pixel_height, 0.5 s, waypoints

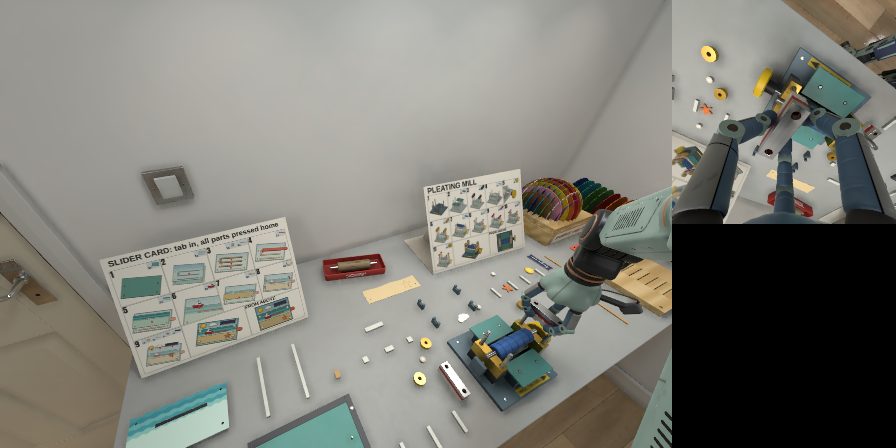R 481 525 340, 3 100 4, -92 4 -40, 28, tips 0 -18 149, 20 14 146, -20 13 147. Base. Camera 668, 0 60 80, 100 0 0

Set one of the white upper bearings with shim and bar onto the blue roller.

R542318137500500500485t500510496i499494499m501493498 B500500500
